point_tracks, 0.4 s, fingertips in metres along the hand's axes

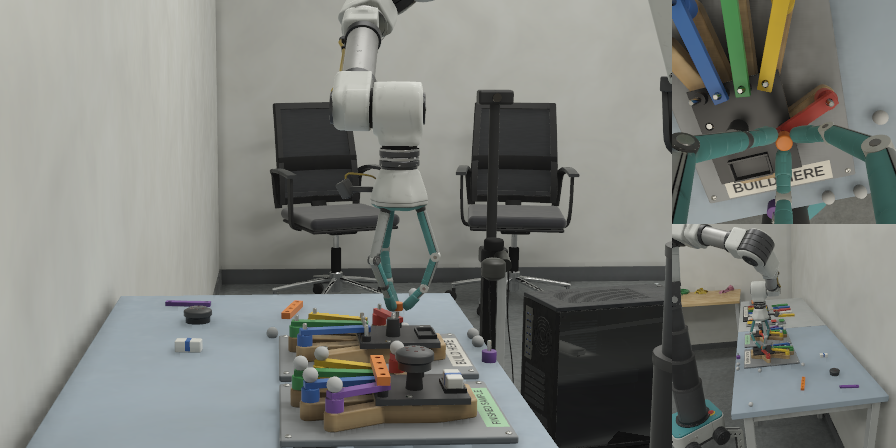R 93 117 1627, 0 99 16, 64 -12 76, 13, tips 0 -13 199, 11 7 200, -11 6 200. Base. Camera 458, 0 -99 -16
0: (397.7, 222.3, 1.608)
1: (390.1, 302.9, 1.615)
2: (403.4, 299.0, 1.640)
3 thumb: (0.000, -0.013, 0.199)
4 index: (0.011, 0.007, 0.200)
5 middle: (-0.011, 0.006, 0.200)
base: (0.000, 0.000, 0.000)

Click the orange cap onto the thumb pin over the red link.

0: (397.5, 227.1, 1.608)
1: (392.4, 306.9, 1.620)
2: (400.4, 304.5, 1.635)
3 thumb: (0.000, -0.012, 0.199)
4 index: (0.008, 0.004, 0.199)
5 middle: (-0.008, 0.005, 0.199)
